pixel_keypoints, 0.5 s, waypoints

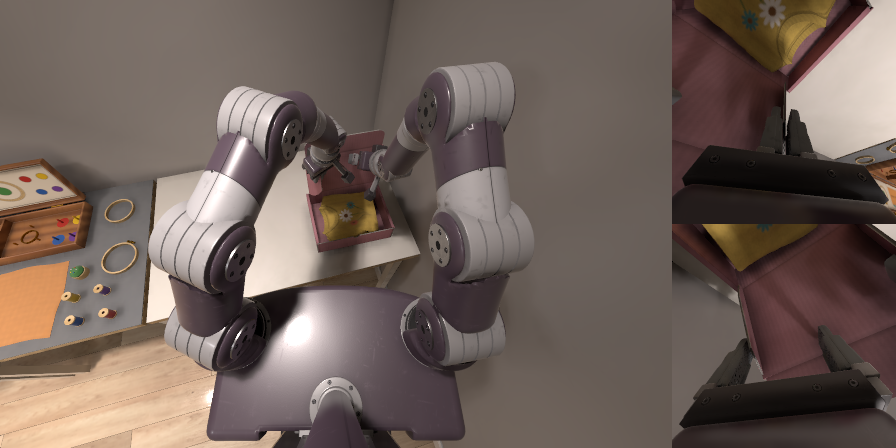R 95 -192 804, -17 -27 95, -98 -10 -20, 91. L -58 -147 805, -19 24 95, -77 57 -29, 12. Base. Head 0 62. Camera 1647, 0 -47 -88

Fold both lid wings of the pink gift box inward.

R546408500548408499517402501 L484402496470435495490421502 B500500500
